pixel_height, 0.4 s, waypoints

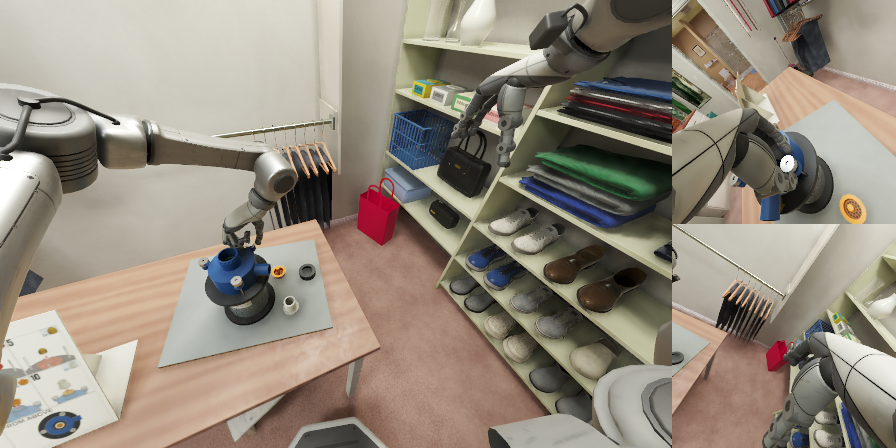R 260 172 399, 0 100 0, -13 0 99, 104, tips 9 -10 133, 25 112 135, 7 113 135, -11 113 131. L -246 469 430, -1 100 -2, 95 2 32, 29, tips 15 -28 134, 25 -73 136, 7 -73 135, -11 -43 71. Base. Camera 699, 0 68 73, 100 0 0

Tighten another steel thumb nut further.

R477143527500500500500 L248241230500500500501t500500500i500500500m500499500r500500500 B500500500
